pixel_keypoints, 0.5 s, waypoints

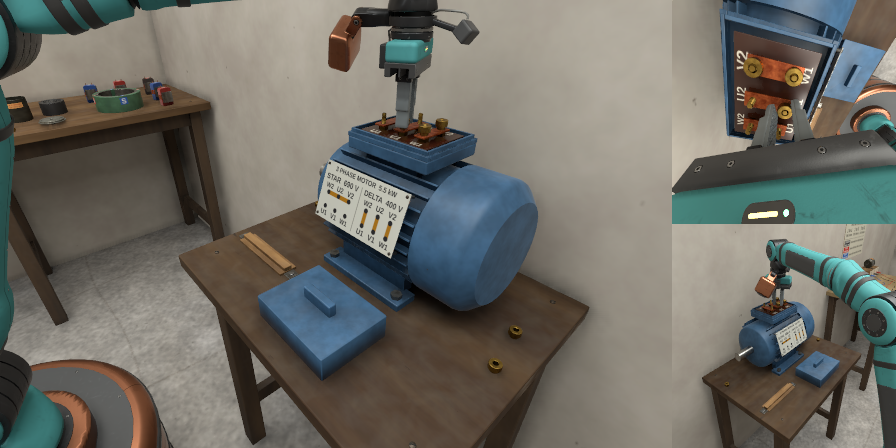R 116 -179 637, 1 85 52, -41 48 -78, 21. Base. Camera 489, -1 -86 -52

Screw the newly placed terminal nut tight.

R574223502573341475561340527 B500500500
